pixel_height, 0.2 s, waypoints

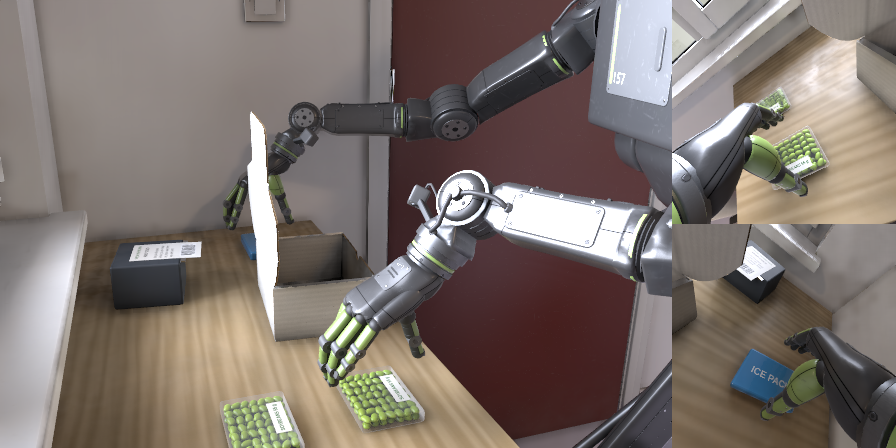R -153 397 1241, 2 99 -10, -96 -1 -29, 96, tips 15 -12 123, 21 106 124, 4 106 125, -13 107 122, -28 104 102. L 44 400 703, -3 99 10, 95 -1 30, 96, tips 15 12 123, 21 -106 124, 4 -106 125, -13 -107 122, -28 -104 102. Base. Camera 458, 0 31 95, 100 1 0

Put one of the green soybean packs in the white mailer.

R260220061500500500500t500500500m500500500r500500500 L373355059 B500500500
